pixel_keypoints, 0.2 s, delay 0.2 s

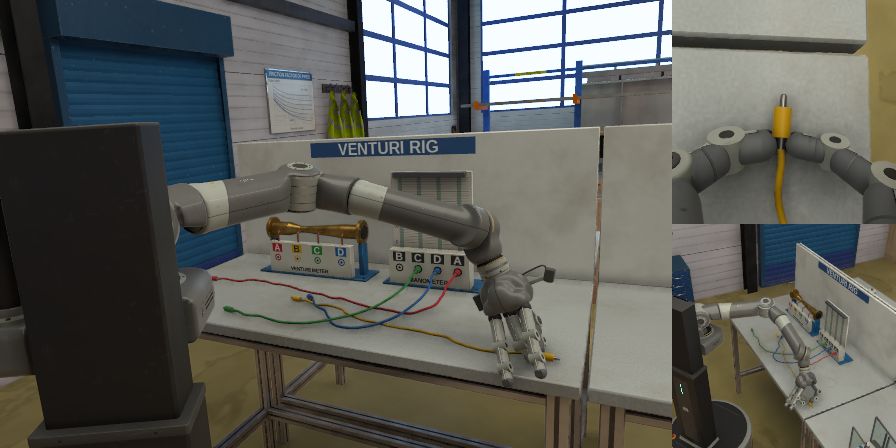R 394 257 988, 43 89 -11, -51 15 -85, 7, tips 0 -18 158, 30 124 158, 0 12 161, -30 124 157. Base. Camera 479, -6 -98 -20

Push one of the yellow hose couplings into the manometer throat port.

R671610499701690496699696502t500518489i500487510m500471479r500486511
